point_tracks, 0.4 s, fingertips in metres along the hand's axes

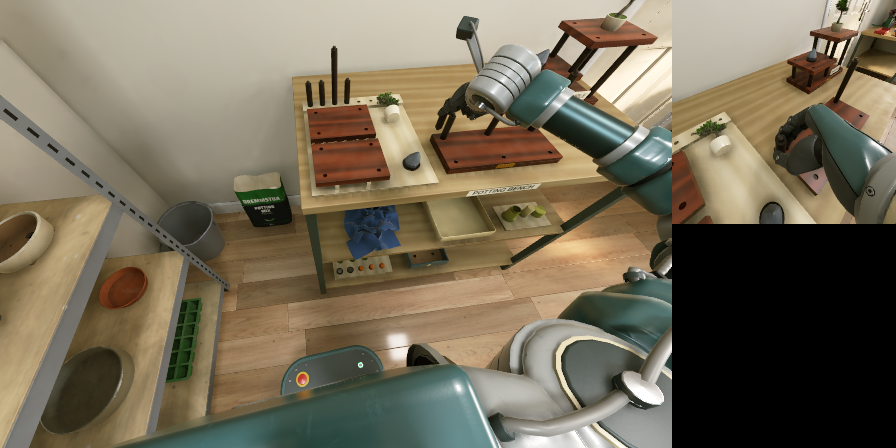R 267 -276 579, -32 4 95, 81 -51 29, 12, tips 15 33 124, 23 60 125, 6 61 125, -10 42 56, -22 42 51. Base. Camera 1301, 0 -53 -85
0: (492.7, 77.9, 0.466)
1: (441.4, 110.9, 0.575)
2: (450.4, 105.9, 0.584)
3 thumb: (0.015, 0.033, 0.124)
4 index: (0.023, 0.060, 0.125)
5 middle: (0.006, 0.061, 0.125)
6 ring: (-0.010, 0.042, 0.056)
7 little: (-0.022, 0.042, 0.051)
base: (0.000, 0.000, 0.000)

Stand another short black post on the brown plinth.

0: (524.4, 105.2, 0.448)
1: (468.5, 132.9, 0.560)
2: (474.4, 129.7, 0.565)
3 thumb: (0.015, 0.040, 0.122)
4 index: (0.023, 0.058, 0.124)
5 middle: (0.006, 0.057, 0.124)
6 ring: (-0.010, 0.043, 0.056)
7 little: (-0.021, 0.042, 0.051)
